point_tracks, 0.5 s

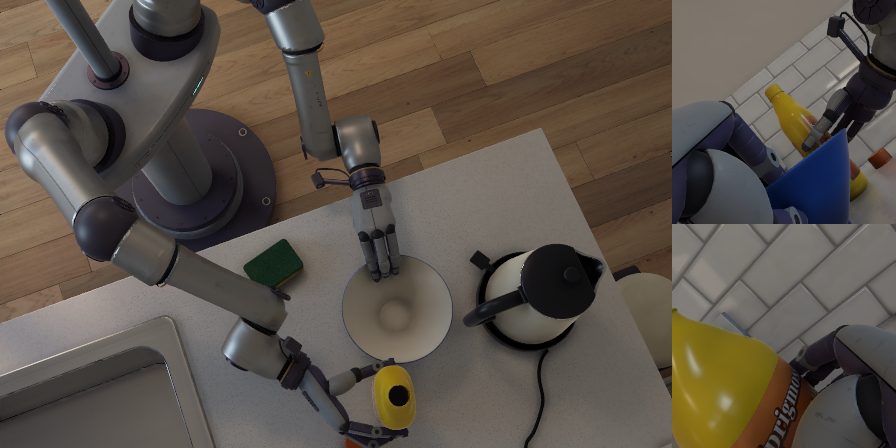R 91 285 1197, 98 -9 20, 14 96 -25, 92, tips 17 -3 138, 28 106 139, 6 105 138, -17 104 134. L 75 85 1295, 22 91 34, -5 -34 94, 0, tips 17 -38 137, 23 -55 138, 5 -54 135, -12 -53 134. Camera 2246, 0 -26 -97
0: (318.4, 408.2, 1.173)
1: (385.1, 363.1, 1.211)
2: (396.1, 433.1, 1.183)
3: (0.017, -0.003, 0.138)
4: (0.028, 0.106, 0.139)
5: (0.006, 0.105, 0.138)
6: (-0.017, 0.104, 0.134)
10: (363.8, 208.3, 1.254)
11: (377.2, 268.8, 1.305)
12: (378.4, 273.4, 1.286)
13: (0.017, -0.038, 0.137)
14: (0.023, -0.055, 0.138)
15: (0.005, -0.054, 0.135)
16: (-0.012, -0.053, 0.134)

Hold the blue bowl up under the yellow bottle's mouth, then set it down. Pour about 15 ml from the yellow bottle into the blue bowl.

0: (318.2, 408.2, 1.166)
1: (386.1, 367.3, 1.201)
2: (395.8, 428.6, 1.177)
3: (0.018, 0.027, 0.139)
4: (0.027, 0.091, 0.141)
5: (0.005, 0.095, 0.138)
6: (-0.017, 0.097, 0.134)
10: (363.9, 206.5, 1.244)
11: (377.7, 267.9, 1.293)
12: (378.9, 272.3, 1.274)
13: (0.020, -0.065, 0.126)
14: (0.022, -0.039, 0.131)
15: (0.005, -0.052, 0.134)
16: (-0.012, -0.049, 0.131)
